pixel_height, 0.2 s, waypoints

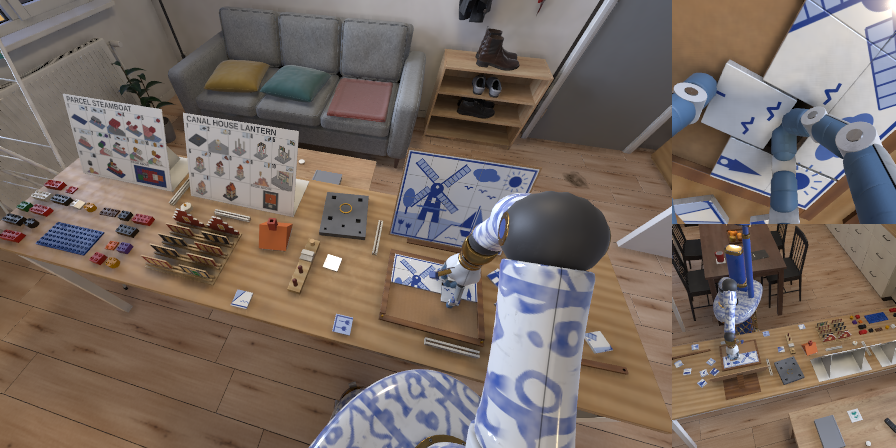R 342 763 334, 1 100 -1, 26 1 97, 33, tips 0 -59 148, 6 4 146, -6 3 146. Base. Head 45 54. Camera 789, 0 81 59, 100 0 0

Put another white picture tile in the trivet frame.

R449285025500500500485t500505500i497498498m504498498 B500500500
